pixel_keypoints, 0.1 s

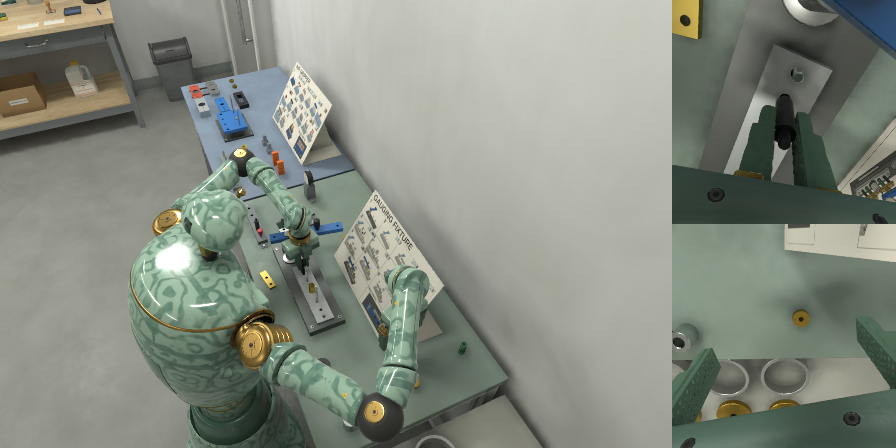R 168 281 1179, 2 71 71, 81 -42 40, 110. L -109 133 1505, 2 72 70, 83 -40 38, 15. Base. Camera 1252, -2 -70 -71

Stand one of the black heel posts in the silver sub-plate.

R568621500 L463522502469557500464561503 B500500500
